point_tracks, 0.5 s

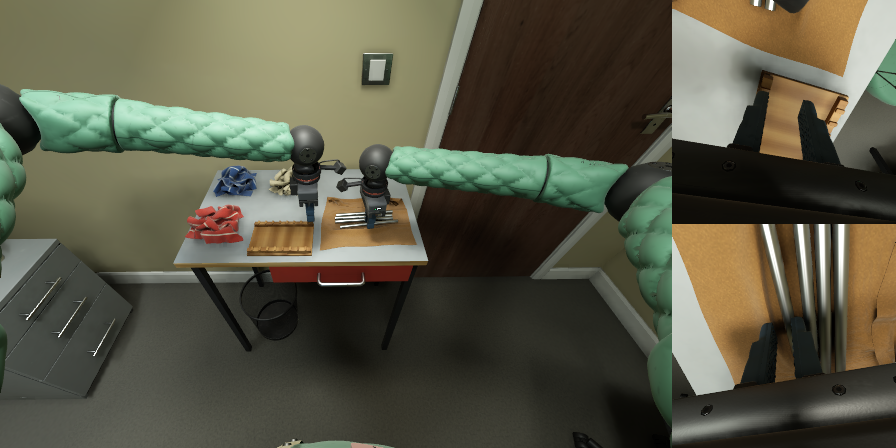R 100 -7 825, 0 69 73, -15 -72 68, 16. L -71 -32 770, 0 69 73, 7 72 -69, 30. Base. Head 0 46. Camera 1418, 0 -69 -72
0: (372.5, 189.8, 0.738)
1: (369.9, 225.1, 0.813)
2: (367.2, 216.6, 0.838)
10: (306.5, 176.7, 0.682)
11: (309.8, 217.9, 0.753)
12: (309.6, 205.4, 0.787)
base: (0.000, 0.000, 0.000)
head: (-0.001, 0.800)

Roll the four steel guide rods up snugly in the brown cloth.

0: (372.8, 189.5, 0.733)
1: (370.2, 225.3, 0.807)
2: (367.5, 216.7, 0.831)
10: (306.5, 176.7, 0.682)
11: (309.8, 217.9, 0.752)
12: (309.6, 205.4, 0.787)
